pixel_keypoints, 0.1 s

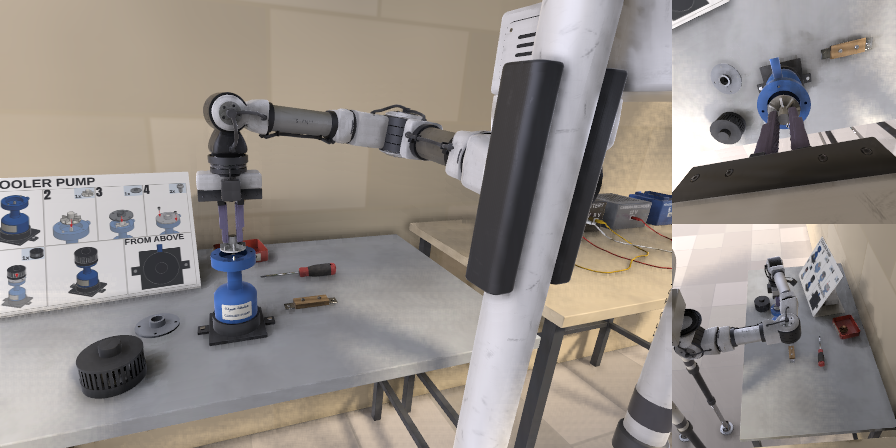R -197 21 696, -3 95 31, 95 -7 32, 15. Base. Camera 441, 4 -95 -31

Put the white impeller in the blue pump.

R393427505391520508402518502 B500500500
